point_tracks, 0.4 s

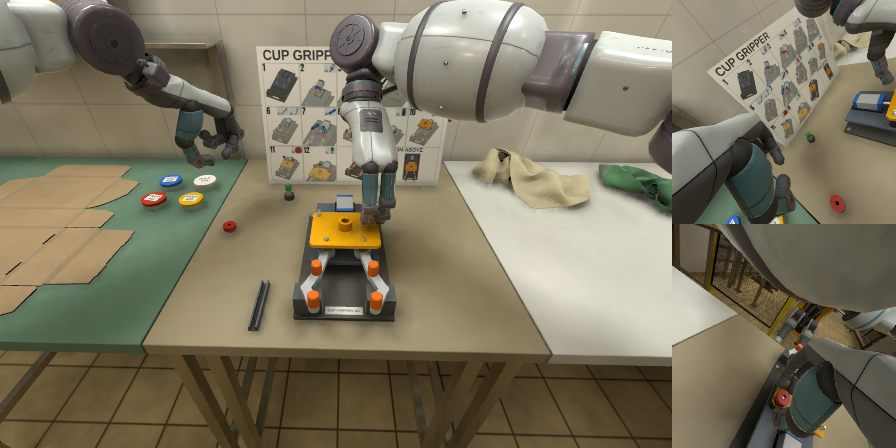R 62 -31 545, -2 80 60, 3 60 -80, 31, tips 21 32 153, 34 84 154, 9 84 154. L -231 -122 611, 0 80 60, -52 51 -69, 8, tips 24 -38 133, 26 -78 136, 8 -54 93. Base. Camera 391, 0 -80 -60
0: (377.5, 139.1, 0.473)
1: (368.7, 197.3, 0.565)
2: (372.2, 213.6, 0.524)
3: (0.021, 0.032, 0.153)
4: (0.034, 0.084, 0.154)
5: (0.009, 0.084, 0.154)
10: (201.6, 97.0, 0.539)
11: (211.5, 163.5, 0.601)
12: (222.4, 158.3, 0.620)
13: (0.024, -0.038, 0.133)
14: (0.026, -0.078, 0.136)
15: (0.008, -0.054, 0.093)
base: (0.000, 0.000, 0.000)

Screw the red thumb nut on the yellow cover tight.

0: (375.7, 138.1, 0.472)
1: (364.7, 198.5, 0.560)
2: (376.7, 211.0, 0.527)
3: (0.021, 0.036, 0.153)
4: (0.034, 0.081, 0.154)
5: (0.009, 0.079, 0.154)
10: (201.1, 96.7, 0.538)
11: (211.1, 163.3, 0.600)
12: (222.1, 158.1, 0.619)
13: (0.024, -0.038, 0.134)
14: (0.026, -0.078, 0.135)
